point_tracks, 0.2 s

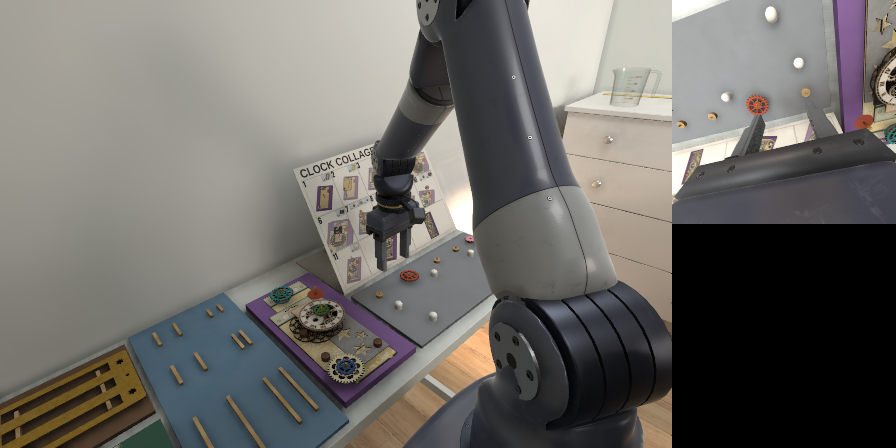R 123 73 818, 7 89 46, -76 34 -55, 60. Base. Camera 537, -7 -89 -46
0: (392.3, 206.2, 0.763)
1: (404.7, 249.9, 0.840)
2: (379.2, 264.5, 0.796)
base: (0.000, 0.000, 0.000)

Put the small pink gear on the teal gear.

0: (411.0, 200.9, 0.795)
1: (421.6, 243.3, 0.872)
2: (397.9, 257.3, 0.828)
